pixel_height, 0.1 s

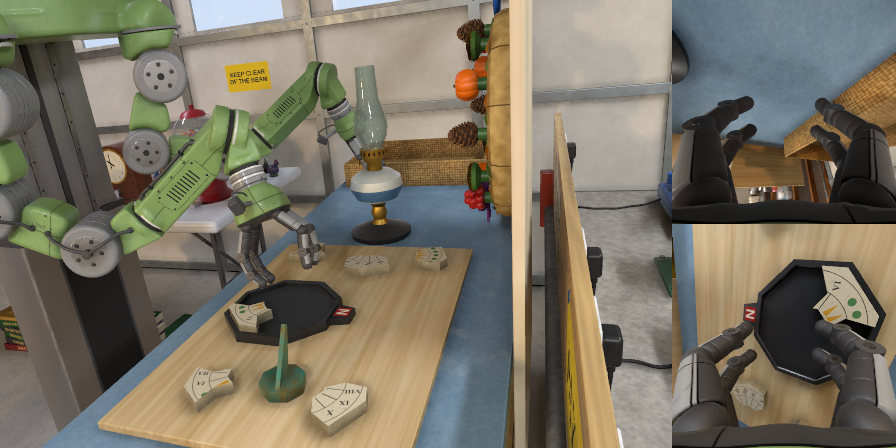R -128 356 803, 28 91 -32, -93 34 14, 70, tips 18 -43 146, 18 43 147, -18 43 146, -18 -43 146. L 53 322 1362, 40 90 14, -17 -8 98, 68, tips 18 42 147, 18 -42 146, -18 -42 146, -18 42 146. Base. Camera 446, -4 34 94, 99 12 0

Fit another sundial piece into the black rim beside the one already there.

R301261091513524488501t500500500i500500500m500500500r500500500 L370160124500500500501i500500500m500500500r500500500 B500500500
